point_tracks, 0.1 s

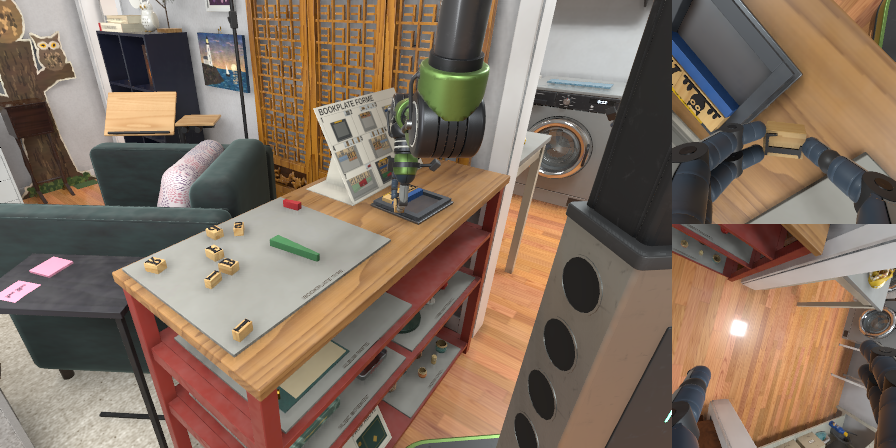R 688 -182 961, 15 40 91, 18 -91 37, 126, tips 0 -75 146, 12 74 147, -12 74 147. L 166 -61 1048, -1 70 72, -3 72 -70, 31, tips 0 24 145, 12 -24 146, -12 -24 146. Base. Camera 527, 0 -88 -48
0: (650.3, 115.2, 0.853)
1: (624.7, 173.6, 0.934)
2: (619.7, 122.3, 0.988)
3: (0.000, -0.075, 0.146)
4: (0.012, 0.074, 0.147)
5: (-0.012, 0.074, 0.147)
10: (404.4, 162.8, 0.962)
11: (399.2, 206.4, 1.030)
12: (397.7, 193.2, 1.066)
13: (0.000, 0.024, 0.145)
14: (0.012, -0.024, 0.146)
15: (-0.012, -0.024, 0.146)
base: (0.000, 0.000, 0.000)

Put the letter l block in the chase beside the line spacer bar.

0: (650.4, 115.2, 0.853)
1: (624.7, 173.6, 0.934)
2: (619.7, 122.3, 0.988)
10: (411.3, 157.9, 0.988)
11: (403.7, 199.2, 1.060)
12: (408.2, 191.5, 1.082)
13: (0.000, 0.013, 0.142)
14: (0.012, -0.014, 0.144)
15: (-0.012, -0.015, 0.144)
